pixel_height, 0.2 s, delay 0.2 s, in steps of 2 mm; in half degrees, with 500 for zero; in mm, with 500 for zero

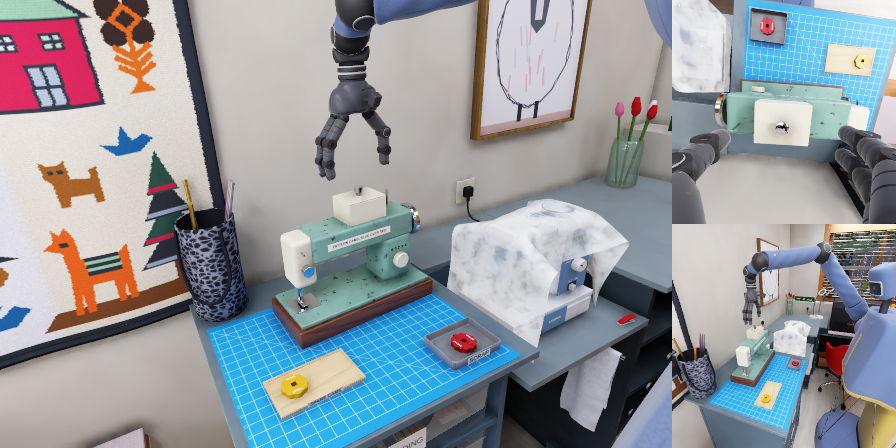R 29 248 905, 0 100 -1, -86 -1 -51, 129, tips 0 -77 176, 15 75 178, -15 76 178. Camera 1447, -3 40 92, 100 7 0

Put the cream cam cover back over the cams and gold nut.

R355147616500500500501t500500500i500500500m500500500
